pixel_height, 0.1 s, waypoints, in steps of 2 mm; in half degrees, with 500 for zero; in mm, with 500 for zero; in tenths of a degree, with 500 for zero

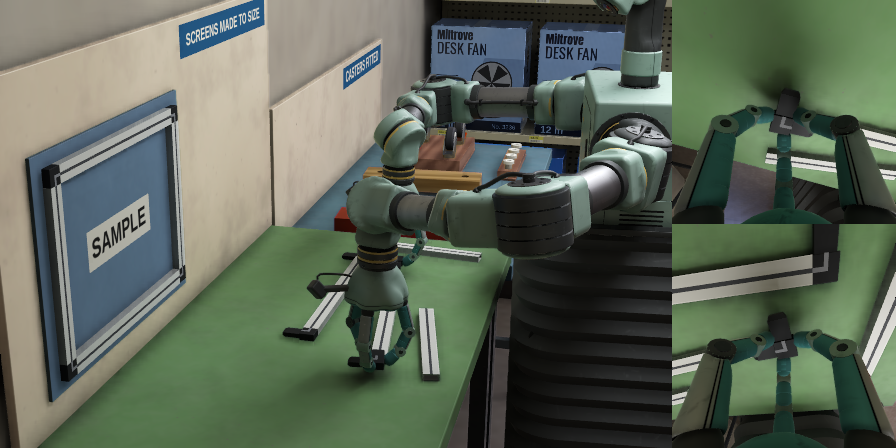R 112 700 1876, -2 100 0, 80 1 60, 25, tips 0 -21 146, 18 10 146, -18 10 146. L 57 699 1444, -1 100 0, -63 -1 78, 25, tips 0 20 146, 19 -10 146, -18 -10 146. Base. Camera 1581, 0 32 95, 100 0 0

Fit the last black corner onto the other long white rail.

R395265432501498498485t500508497i490494496m509495496 L373368432500502499486t500491496i489506495m509506496 B500500500
